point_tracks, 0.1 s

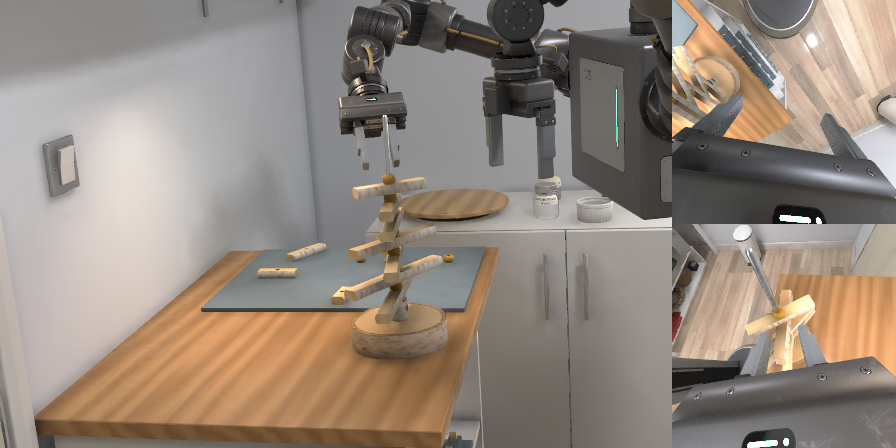R 73 -106 1689, 12 85 -52, -99 10 -8, 39. L 261 -86 1455, 8 97 25, 42 19 -89, 110. Base. Camera 611, -8 -97 -24
0: (369.0, 101.2, 1.751)
1: (397.1, 156.9, 1.691)
2: (361.5, 160.2, 1.686)
10: (516.2, 77.7, 1.426)
11: (546.8, 169.2, 1.398)
12: (493.5, 156.3, 1.513)
base: (0.000, 0.000, 0.000)

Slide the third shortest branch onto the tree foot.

0: (363.8, 109.8, 1.807)
1: (387.7, 164.5, 1.745)
2: (353.0, 167.5, 1.744)
10: (515.9, 77.8, 1.426)
11: (546.5, 169.1, 1.398)
12: (493.2, 156.4, 1.513)
